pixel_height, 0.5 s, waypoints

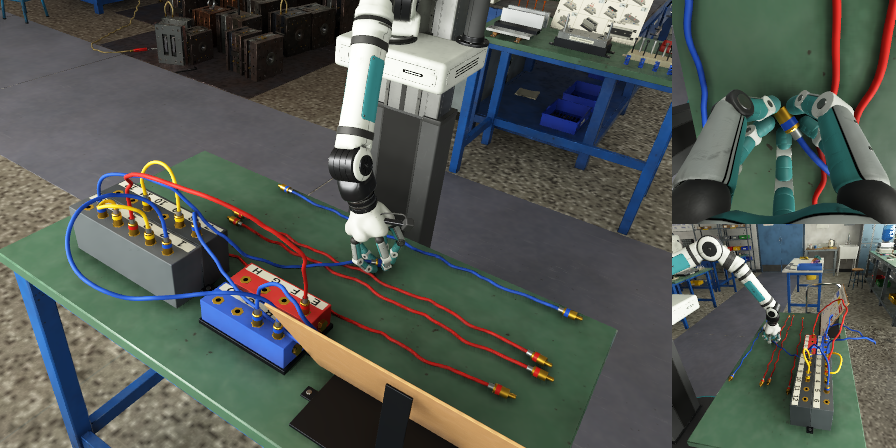R 149 778 989, 34 94 0, -94 34 -1, 28, tips 0 -20 147, 17 -6 147, 15 19 146, -13 17 147, -17 -6 147. Base. Camera 798, 4 57 82, 100 -6 0

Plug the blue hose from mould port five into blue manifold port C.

R379258023496522453493t500503498i494503499m498497499r502496498l506502498 B500500500
